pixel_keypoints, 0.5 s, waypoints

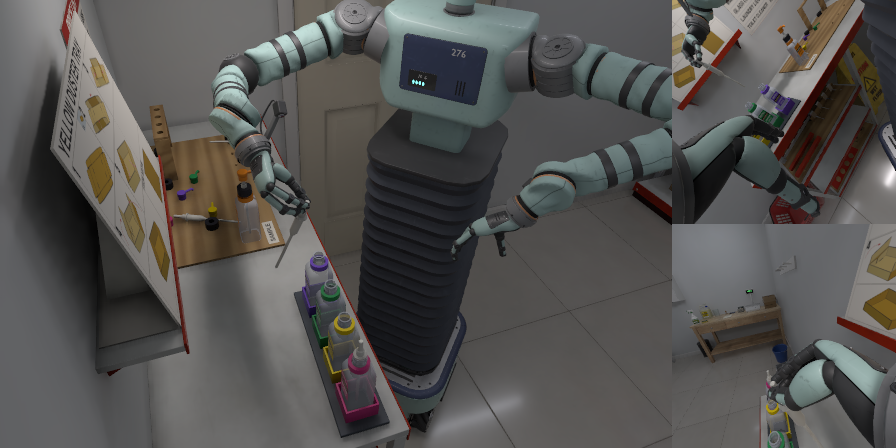R -57 -35 847, 78 56 26, -22 64 -74, 3, tips 13 28 104, 18 43 105, 3 44 105. L 293 59 1009, -1 76 65, 100 -2 4, 81, tips 13 10 103, 18 -89 104, 3 -90 105. Base. Camera 879, 1 -76 -65

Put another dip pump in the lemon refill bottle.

R443470470510517401504527405t501512496i499492497m500496498 L653473500 B500500500
